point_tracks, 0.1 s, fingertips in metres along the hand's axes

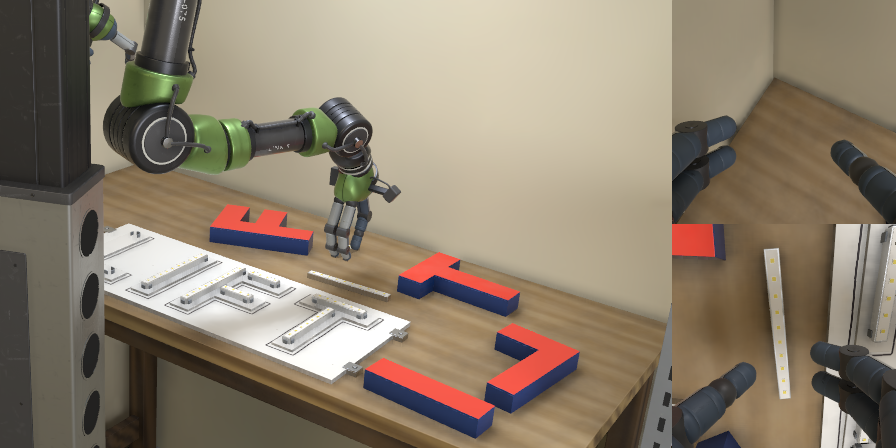R 21 38 1820, -10 94 33, -47 25 -85, 38, tips 0 -28 146, 12 27 147, -12 27 147. L -433 -315 2000, 6 40 91, 98 13 -12, 66, tips 0 42 146, 12 -41 146, -12 -41 146. Base. Camera 796, 7 -92 -38
0: (354.7, 178.5, 1.780)
1: (354.8, 240.4, 1.844)
2: (339.5, 249.2, 1.795)
3 thumb: (0.000, -0.028, 0.146)
4 index: (0.012, 0.027, 0.147)
5 middle: (-0.012, 0.027, 0.147)
10: (89.3, 20.4, 1.891)
11: (128.4, 59.4, 1.995)
12: (85.0, 54.3, 2.006)
13 thumb: (0.000, 0.042, 0.146)
14 index: (0.012, -0.041, 0.146)
15 middle: (-0.012, -0.041, 0.146)
base: (0.000, 0.000, 0.000)

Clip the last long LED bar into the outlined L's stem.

0: (357.4, 192.6, 1.787)
1: (357.6, 253.8, 1.851)
2: (342.0, 263.0, 1.801)
10: (89.3, 20.4, 1.891)
11: (128.4, 59.5, 1.995)
12: (84.7, 54.3, 2.006)
14 index: (0.012, -0.041, 0.147)
15 middle: (-0.012, -0.041, 0.147)
